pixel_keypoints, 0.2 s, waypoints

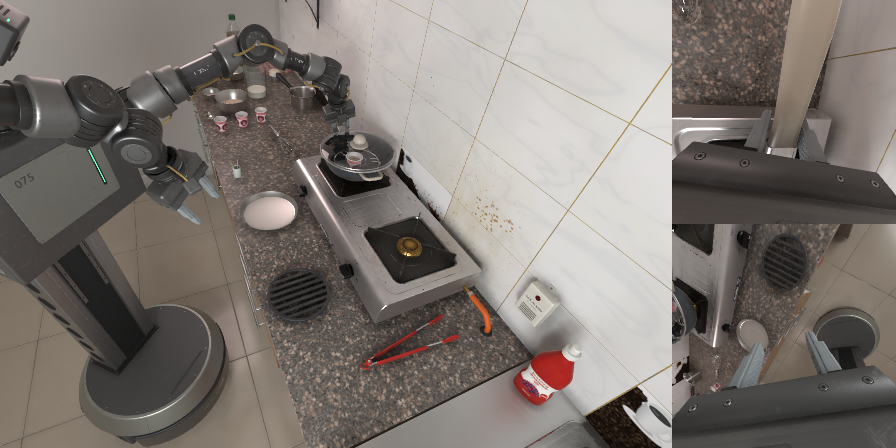R -284 -39 755, 20 49 85, -43 82 -37, 59. L 20 -353 1349, 9 56 83, 95 -29 9, 35. Camera 866, 6 -71 -70

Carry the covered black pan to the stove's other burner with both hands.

R335419500378450500358494499 L492327485496364488491367488
